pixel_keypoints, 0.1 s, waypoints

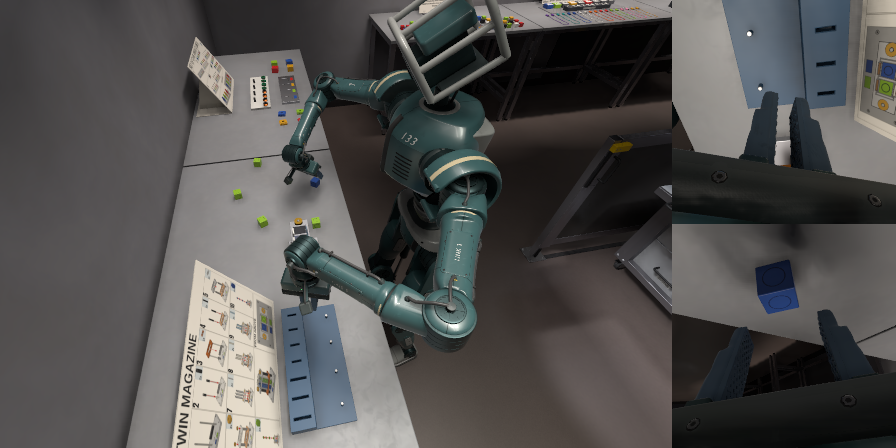R -91 -206 1342, 30 18 94, -87 -36 34, 54. L -65 203 825, 2 69 73, -99 -11 12, 12. Base. Camera 919, -1 -67 -74

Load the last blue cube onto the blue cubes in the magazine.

R467417516485436515471428515 L469579500467617500480620500 B500500500
